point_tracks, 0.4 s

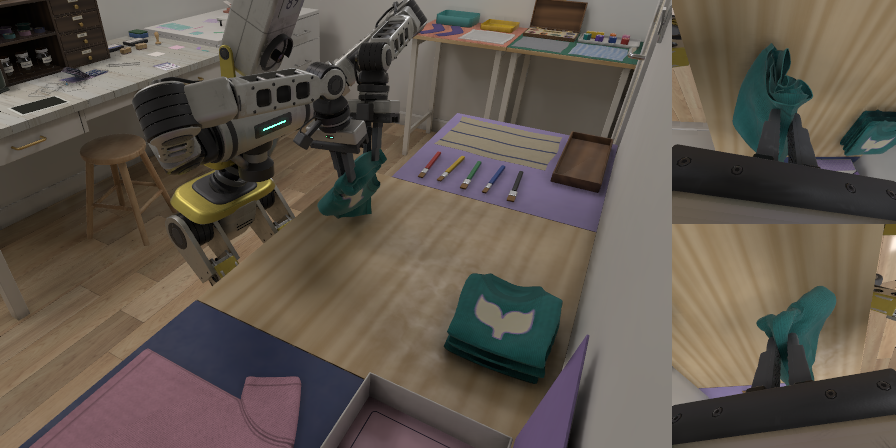R 22 -102 1016, 21 75 63, -85 -18 50, 10. L 79 -155 1097, -2 97 25, 84 15 -52, 10. Base. Camera 660, 1 -83 -56
0: (333.6, 123.2, 0.940)
1: (351.8, 174.8, 1.009)
2: (339.5, 172.9, 1.023)
10: (372.0, 99.1, 1.067)
11: (376.1, 154.7, 1.089)
12: (364.2, 153.7, 1.105)
base: (0.000, 0.000, 0.000)

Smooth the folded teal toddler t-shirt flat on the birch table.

0: (339.0, 140.0, 0.954)
1: (354.9, 189.7, 1.024)
2: (343.6, 187.5, 1.038)
10: (376.5, 114.3, 1.080)
11: (378.8, 168.9, 1.104)
12: (367.9, 167.5, 1.118)
